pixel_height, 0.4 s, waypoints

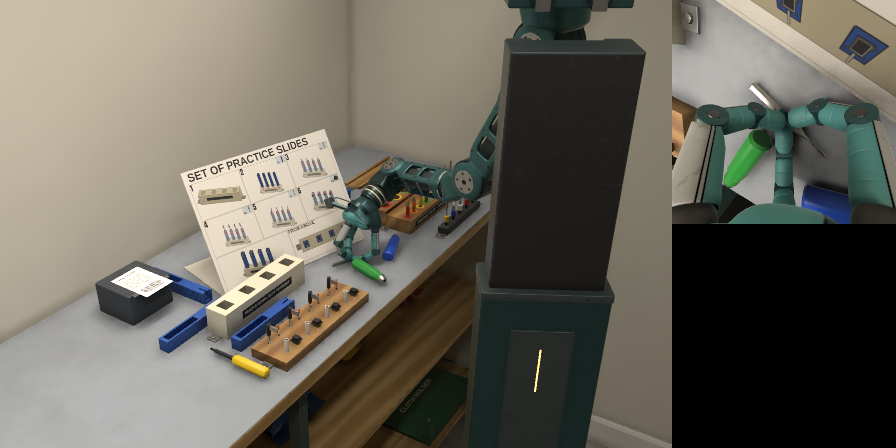R 16 917 1571, -30 92 -25, 71 39 59, 7, tips 0 -8 136, 12 7 137, -12 7 137. Base. Camera 922, -1 46 89, 100 2 0

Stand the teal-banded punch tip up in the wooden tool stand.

R348260003500500500493t500503497i492495494m508495494 B500500500
